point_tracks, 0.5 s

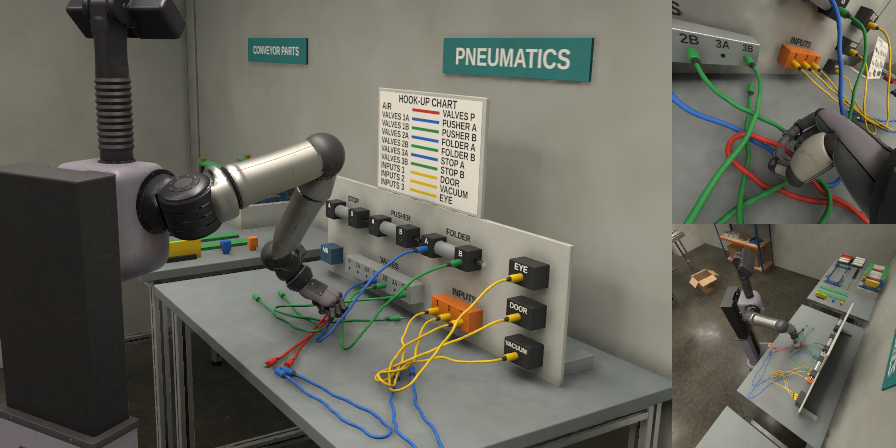R -5 212 1775, 20 79 58, 88 12 -46, 0, tips 15 30 90, 16 44 92, 6 38 52, -9 36 47. Base. Camera 1488, 1 -97 -23
0: (321.8, 276.5, 1.705)
1: (329.1, 315.1, 1.780)
2: (336.8, 316.6, 1.770)
3: (0.015, 0.030, 0.090)
4: (0.016, 0.044, 0.092)
5: (0.006, 0.038, 0.052)
6: (-0.009, 0.036, 0.047)
base: (0.000, 0.000, 0.000)

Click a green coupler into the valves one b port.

0: (319.5, 262.6, 1.691)
1: (327.0, 302.1, 1.765)
2: (334.9, 303.6, 1.756)
3: (0.019, 0.054, 0.073)
4: (0.022, 0.021, 0.072)
5: (0.006, 0.037, 0.053)
